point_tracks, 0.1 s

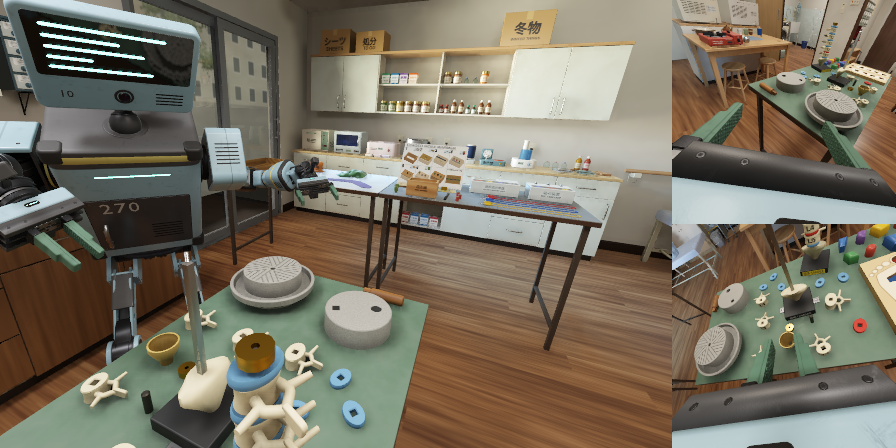R -411 53 492, 75 66 5, -34 45 -82, 27. L -56 -87 1043, 31 56 -77, -95 17 -26, 110. Base. Camera 449, 4 -94 -33
0: (24.4, 206.8, 0.485)
1: (97.7, 248.0, 0.511)
2: (67.9, 263.7, 0.472)
10: (310.3, 182.0, 1.135)
11: (300.3, 200.6, 1.026)
12: (336.6, 195.1, 1.059)
base: (0.000, 0.000, 0.000)

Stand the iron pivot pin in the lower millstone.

0: (43.8, 225.9, 0.473)
1: (110.7, 275.8, 0.498)
2: (78.7, 292.8, 0.460)
